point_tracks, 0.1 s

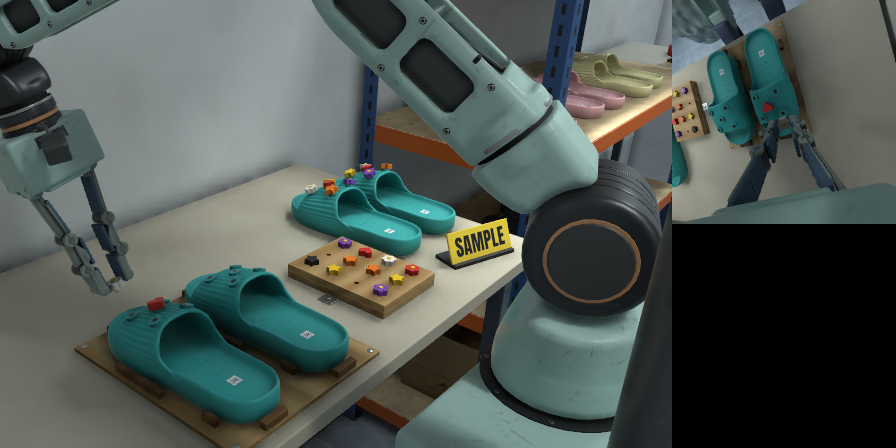R -266 54 855, 30 87 39, -63 49 -60, 21. Base. Camera 535, 5 -91 -42
0: (58.6, 177.2, 0.808)
1: (119.5, 260.4, 0.867)
2: (91.0, 279.0, 0.843)
base: (0.000, 0.000, 0.000)

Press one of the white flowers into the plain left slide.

0: (59.4, 176.8, 0.808)
1: (112.7, 264.7, 0.862)
2: (98.6, 273.9, 0.850)
